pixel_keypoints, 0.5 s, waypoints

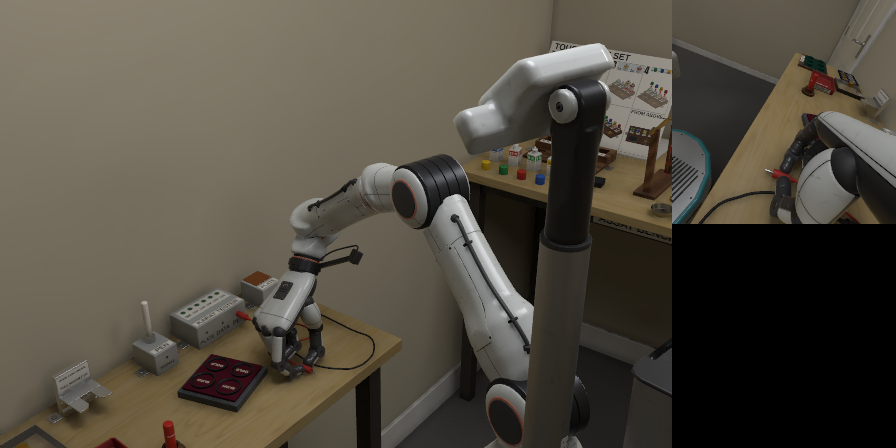R -62 287 1648, 22 93 28, -70 35 -62, 0, tips 24 53 154, 27 79 156, 9 63 90, -14 59 80, -31 59 73. Camera 1006, -3 -89 -46

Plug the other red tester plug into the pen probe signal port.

R449602488464686487454691489t502520489i503481488m500501499r500502499l501500500
